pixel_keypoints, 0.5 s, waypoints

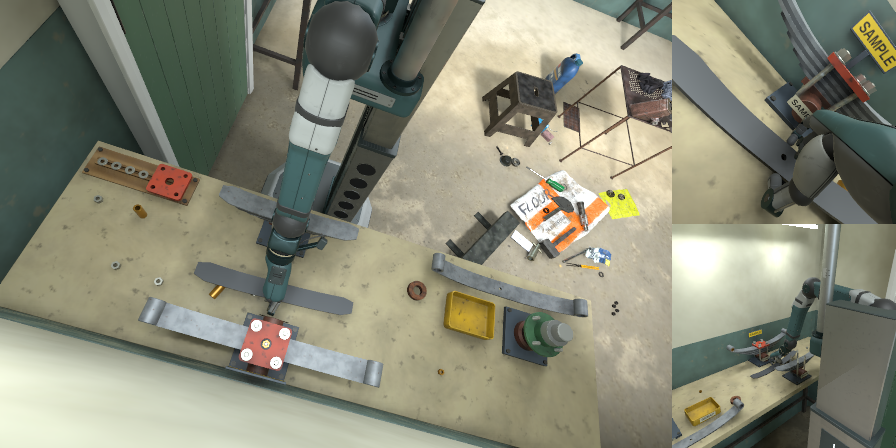R -154 170 849, -25 35 90, -19 89 -40, 32, tips 16 14 108, 16 79 108, 7 44 66. Base. Camera 866, 21 -36 -91

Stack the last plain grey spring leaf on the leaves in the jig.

R444586506441587504437613507t500503499i500497499m500500508 B500500500
